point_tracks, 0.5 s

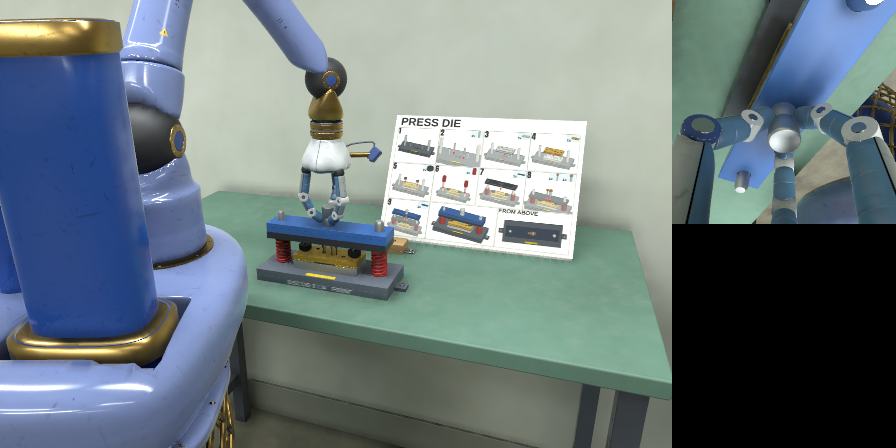R -17 -17 1036, 0 95 32, -40 30 -87, 15, tips 0 -17 145, 14 9 145, -11 7 146. Base. Camera 469, -3 -94 -34
0: (325.7, 151.8, 0.997)
1: (330.1, 211.4, 1.051)
2: (322.5, 216.7, 1.020)
3: (0.000, -0.017, 0.145)
4: (0.014, 0.009, 0.145)
5: (-0.011, 0.007, 0.146)
base: (0.000, 0.000, 0.000)

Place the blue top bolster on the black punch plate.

0: (325.6, 151.9, 0.997)
1: (330.4, 211.3, 1.052)
2: (322.0, 217.0, 1.019)
3: (0.000, -0.019, 0.145)
4: (0.016, 0.010, 0.146)
5: (-0.013, 0.008, 0.146)
